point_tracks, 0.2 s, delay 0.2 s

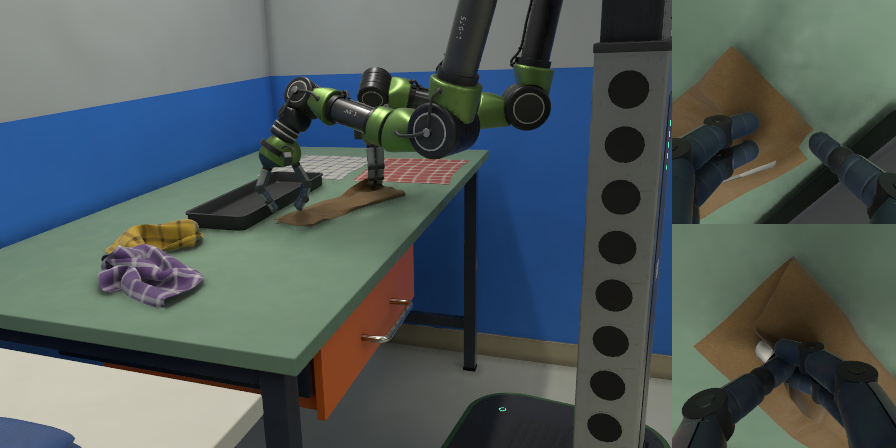R 97 -113 1627, 6 97 25, 7 24 -97, 0, tips 0 -1 144, 12 2 147, -12 8 146. L -110 -45 1443, 9 95 29, -97 15 -17, 37, tips 0 27 146, 12 -27 147, -12 -26 147. Base. Camera 1204, -5 -96 -28
0: (371.8, 129.5, 1.597)
1: (373.2, 177.0, 1.636)
2: (374.3, 178.4, 1.617)
3: (0.000, -0.001, 0.144)
4: (0.012, 0.002, 0.147)
5: (-0.012, 0.008, 0.146)
10: (278.7, 149.5, 1.408)
11: (272.6, 204.7, 1.438)
12: (297.8, 201.0, 1.448)
13: (0.000, 0.027, 0.146)
14: (0.012, -0.027, 0.147)
15: (-0.012, -0.026, 0.147)
base: (0.000, 0.000, 0.000)

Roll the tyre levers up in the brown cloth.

3: (0.000, 0.008, 0.139)
4: (0.012, -0.009, 0.142)
5: (-0.012, 0.001, 0.143)
10: (280.2, 152.9, 1.409)
11: (275.6, 207.3, 1.443)
12: (297.0, 205.1, 1.445)
13: (0.000, 0.025, 0.145)
14: (0.012, -0.022, 0.147)
15: (-0.012, -0.023, 0.147)
